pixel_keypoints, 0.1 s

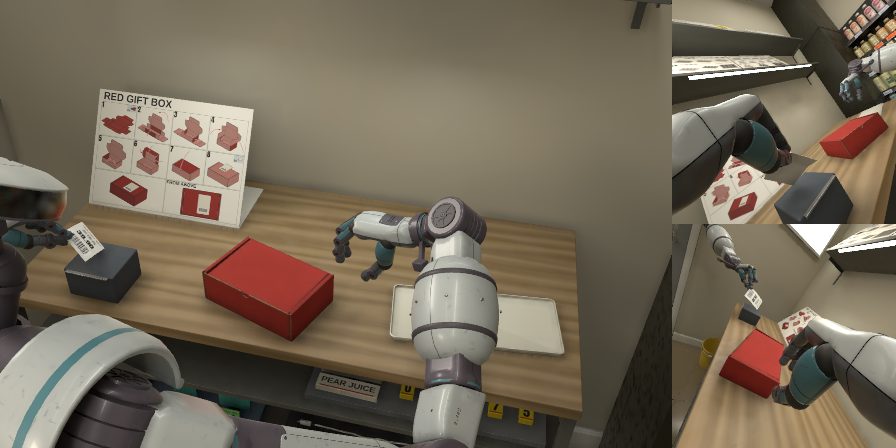R 39 79 1403, -34 63 70, -76 -62 19, 40, tips 21 28 153, 30 88 154, 6 88 154. L -566 23 1446, 68 30 66, -56 80 21, 0, tips 21 -47 153, 25 -64 155, 9 -54 83. Base. Camera 1057, 2 -81 -59

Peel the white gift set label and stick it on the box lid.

Rt500500500i500500500m500500500 L167476492223509492228497492t501495499i500504499m500500500 B500500500
